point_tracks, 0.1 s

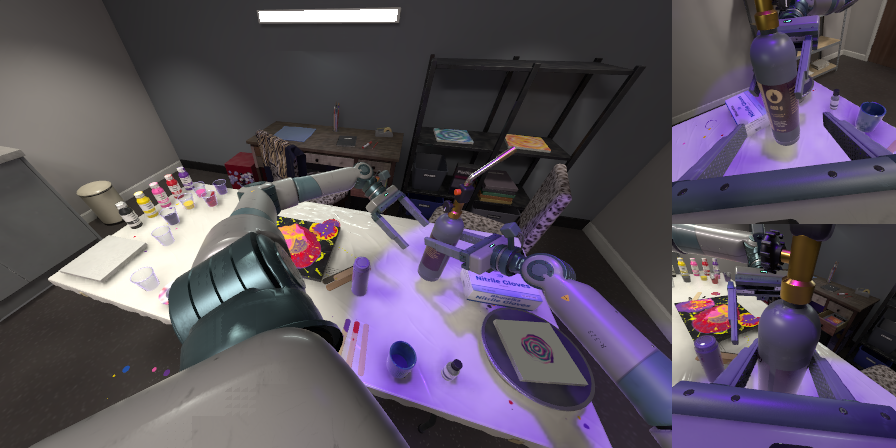R 309 38 678, -44 -23 86, 87 -33 36, 73. L 252 29 727, 65 74 -14, -67 49 -55, 128. Camera 737, 0 -75 -66
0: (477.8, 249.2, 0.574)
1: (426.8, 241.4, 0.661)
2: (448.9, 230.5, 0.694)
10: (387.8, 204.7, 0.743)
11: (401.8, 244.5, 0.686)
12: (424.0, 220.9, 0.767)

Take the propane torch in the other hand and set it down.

0: (471.1, 260.7, 0.602)
1: (424.2, 251.1, 0.690)
2: (443.3, 241.3, 0.720)
10: (379.7, 197.1, 0.751)
11: (392.7, 235.8, 0.693)
12: (415.8, 213.4, 0.775)
